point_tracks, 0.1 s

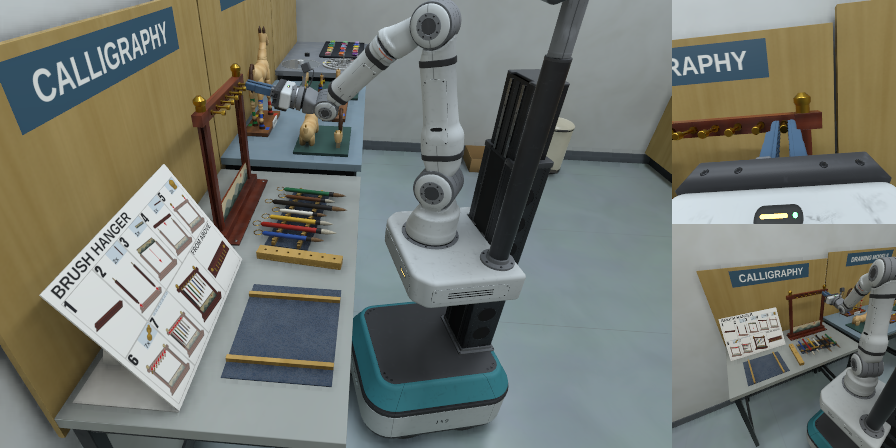R -242 -392 1189, -97 -23 -8, 6 -56 83, 11. Base. Camera 687, 2 -83 -56
0: (291.0, 95.0, 1.199)
1: (248.2, 85.9, 1.176)
2: (250.7, 82.8, 1.202)
base: (0.000, 0.000, 0.000)

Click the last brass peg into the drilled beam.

0: (290.2, 95.2, 1.199)
1: (246.8, 86.7, 1.171)
2: (250.6, 82.1, 1.208)
